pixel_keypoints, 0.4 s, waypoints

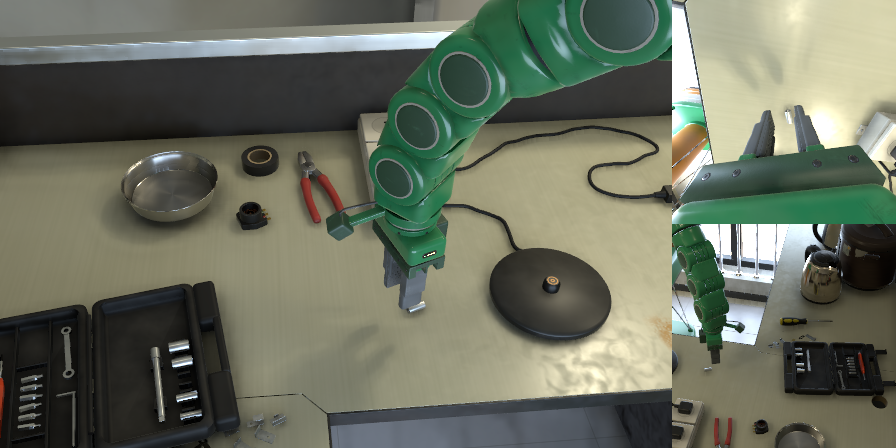R 86 83 938, -1 72 69, -42 -63 65, 30. Camera 759, 0 -74 -68

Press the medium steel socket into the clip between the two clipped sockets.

R587508537588623533570586532
